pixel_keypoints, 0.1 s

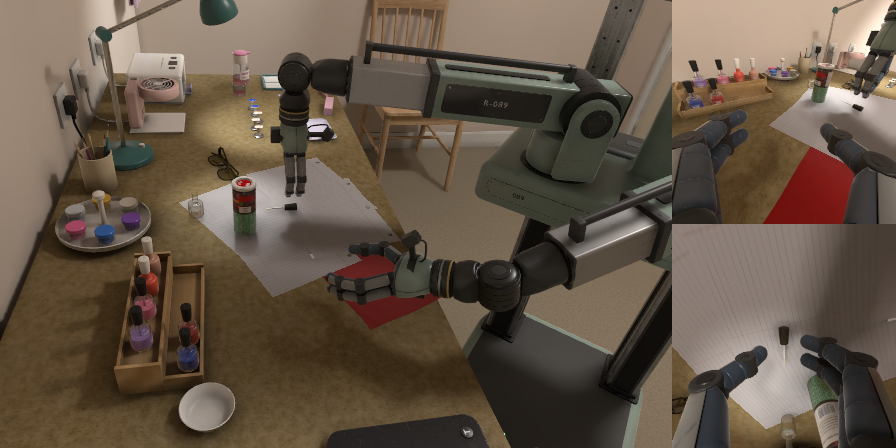R -96 -87 1109, -8 81 58, 22 58 -78, 36, tips 0 -27 146, 12 26 147, -12 26 147. L 18 70 862, -92 -9 38, 37 -52 77, 80, tips 0 49 145, 12 -48 147, -12 -48 147. Camera 656, 8 -81 -58

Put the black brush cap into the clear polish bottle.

R457381512453445510456463515t500500500i500500500m500500500 L579574500519535502498590498t500501500i500500500m500499500
